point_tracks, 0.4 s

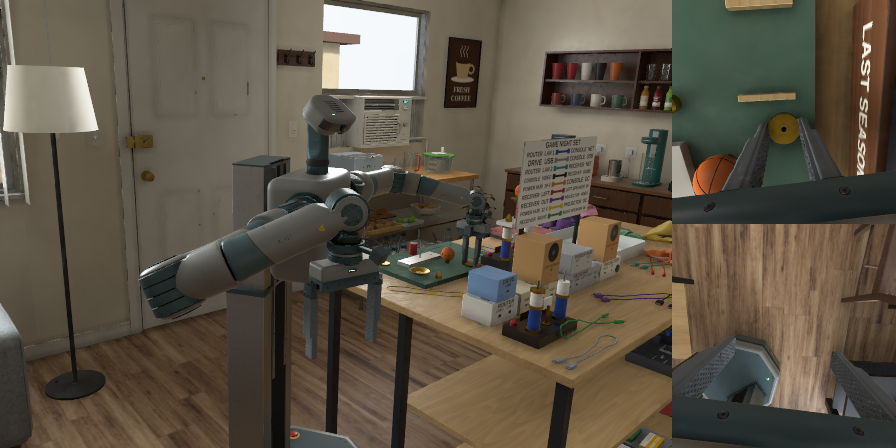R 12 226 1070, -3 97 24, -82 11 -56, 128. L 538 156 2249, -3 97 24, 71 19 -67, 38. Base. Camera 712, 3 -97 -24
0: (343.4, 281.9, 1.041)
1: (371.7, 332.8, 1.111)
2: (308.4, 350.6, 1.028)
10: (471.9, 233.0, 2.220)
11: (475.5, 263.6, 2.230)
12: (462.8, 260.2, 2.269)
base: (0.000, 0.000, 0.000)

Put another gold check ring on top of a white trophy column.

0: (343.5, 281.9, 1.041)
1: (371.8, 332.8, 1.111)
2: (308.5, 350.6, 1.028)
10: (472.8, 223.2, 2.209)
11: (475.7, 253.8, 2.221)
12: (464.3, 250.8, 2.256)
